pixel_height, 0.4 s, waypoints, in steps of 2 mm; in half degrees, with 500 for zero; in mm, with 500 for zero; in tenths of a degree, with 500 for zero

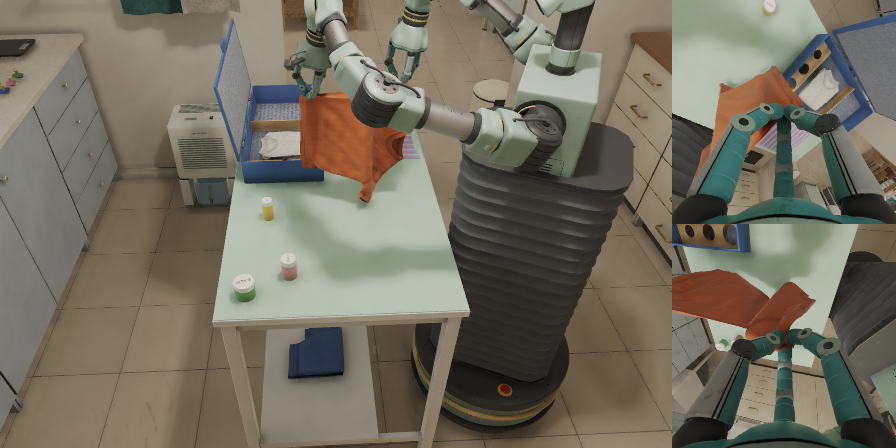R 158 635 1276, -17 99 -2, 91 15 -38, 3, tips 0 -6 148, 9 7 148, -9 7 148. L -72 660 1266, -18 97 16, -96 -21 20, 1, tips 0 9 148, 8 -4 149, -7 -4 149. Base. Camera 1855, 0 66 75, 100 1 0

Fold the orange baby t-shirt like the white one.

R398079610500500499497t500512493i489491493m512491493 L308091597500500500499t500488494i485508491m516510491 B500500500
